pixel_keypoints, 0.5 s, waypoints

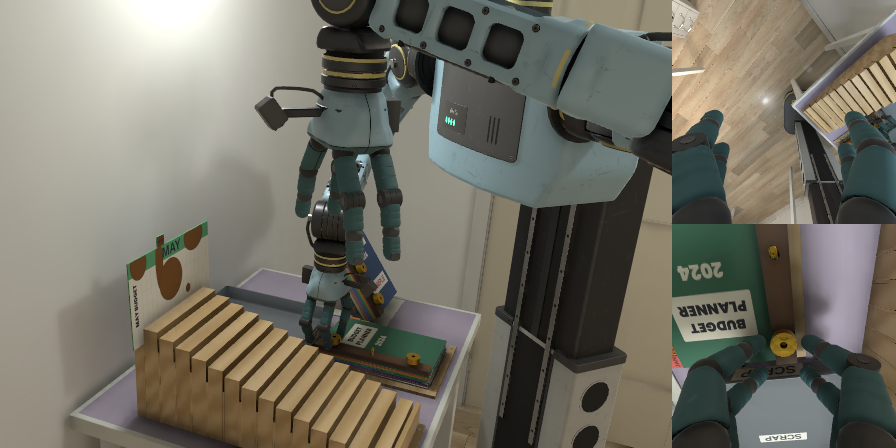R -19 202 1233, -7 94 33, -45 27 -85, 33, tips 18 -25 131, 19 24 131, -19 24 131, -19 -24 131. L 8 1 658, -6 94 33, -40 -33 86, 112, tips 19 66 131, 19 -66 131, -19 -66 131, -19 66 131. Base. Camera 663, 6 -94 -33

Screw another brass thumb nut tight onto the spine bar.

R494580484480662480501678489t500500500i500500500m500500500r500500500 B500500500
